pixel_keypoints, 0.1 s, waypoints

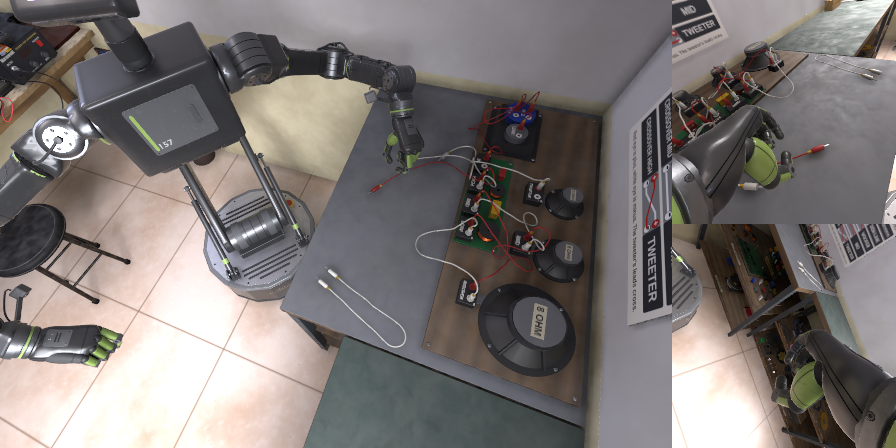R -517 286 752, 14 64 76, 97 -24 3, 11, tips 18 28 107, 18 65 107, 7 44 74, -10 40 66, -22 39 59. L 156 -153 912, -24 66 71, -55 -70 46, 10, tips 17 -29 106, 17 -65 108, 7 -43 74, -10 -40 66, -21 -40 59. Base. Camera 807, -9 -46 -88

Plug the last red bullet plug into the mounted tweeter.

R232656500264691500280685500t500500500i500500500m500500499r500500500l501500500 L569363502549414500555422505t500500500i500500500m500500499l501500499 B500500499
